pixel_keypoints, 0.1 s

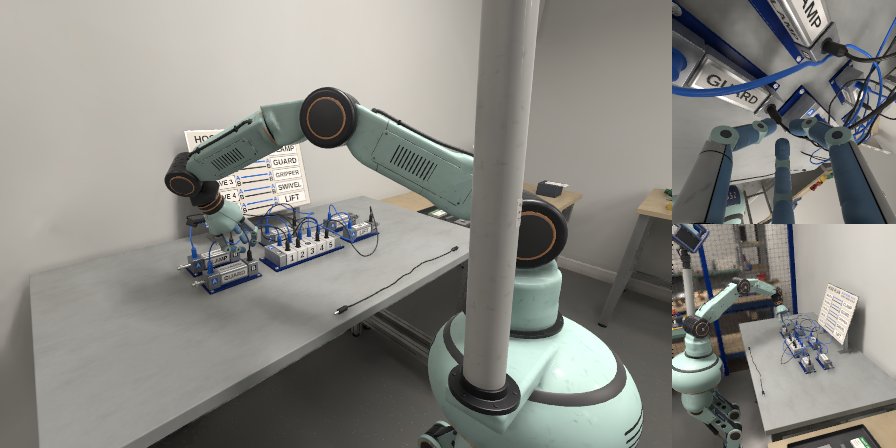R -245 52 887, 31 63 71, 48 -75 46, 17, tips 0 -18 147, 14 7 146, -15 6 146. Base. Camera 1321, 3 -93 -36

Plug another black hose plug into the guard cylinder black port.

R381458464399517461412497469t500501500i505506502m497505501 B500500500
